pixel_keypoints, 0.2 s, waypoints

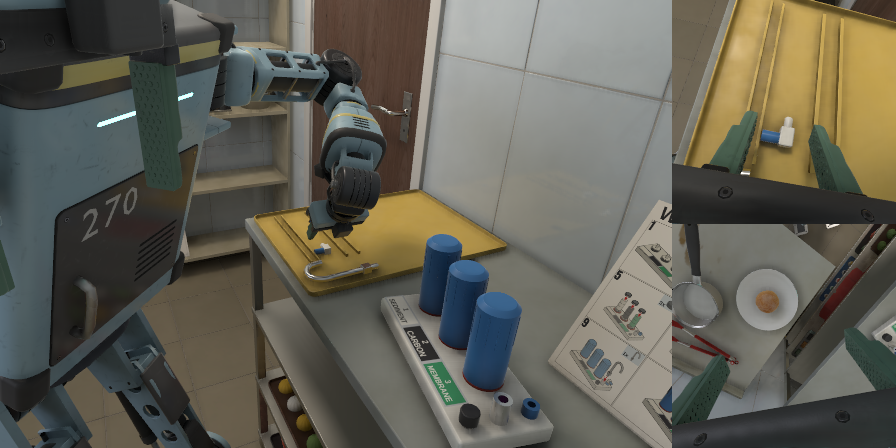R -124 -9 243, -4 90 44, 30 -42 86, 110. L -25 16 1033, -30 38 88, 91 -16 38, 50. Base. Camera 536, 4 -90 -44

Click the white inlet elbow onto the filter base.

R197102500 L503486507501515506471523507 B500500500
